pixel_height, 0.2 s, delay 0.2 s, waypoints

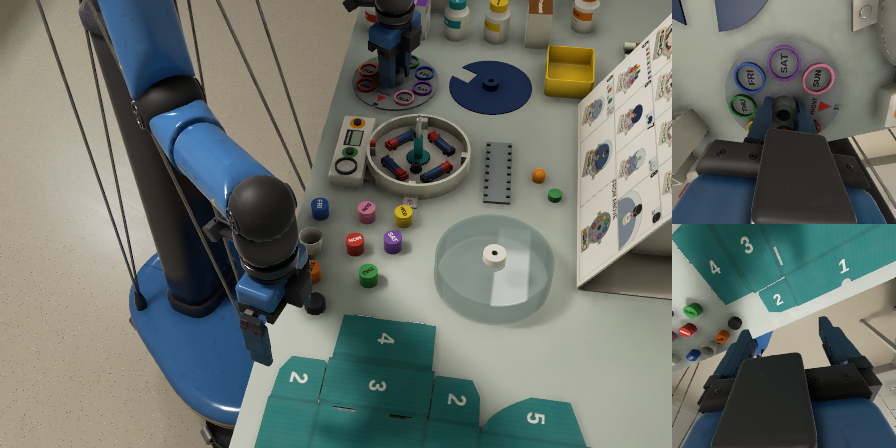R -122 969 692, 0 100 0, -45 0 -89, 94. L 53 1091 1340, 0 100 0, -66 0 -75, 33. Base. Camera 1113, -4 75 66, 100 5 0

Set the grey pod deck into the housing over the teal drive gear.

R280324144 L395039103500522500490 B501500500
